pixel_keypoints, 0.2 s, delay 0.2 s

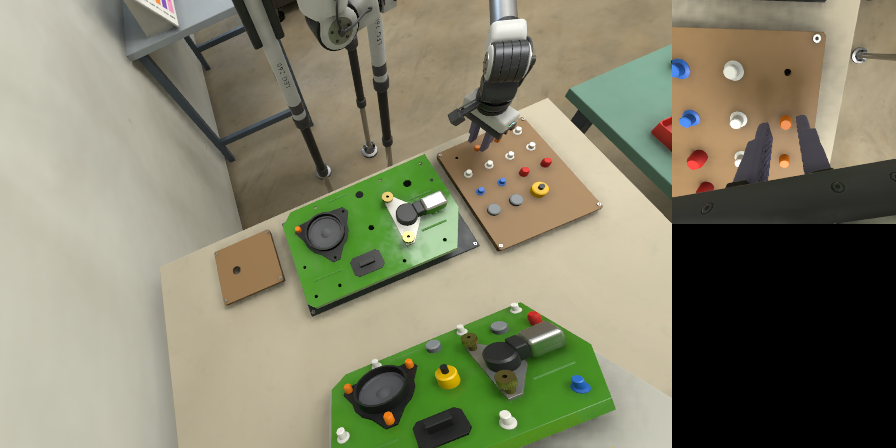R 349 -201 754, 19 40 90, -57 -70 44, 26. Base. Camera 705, -20 -39 -90

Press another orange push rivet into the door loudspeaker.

R653325516648386514634370514 B500500500
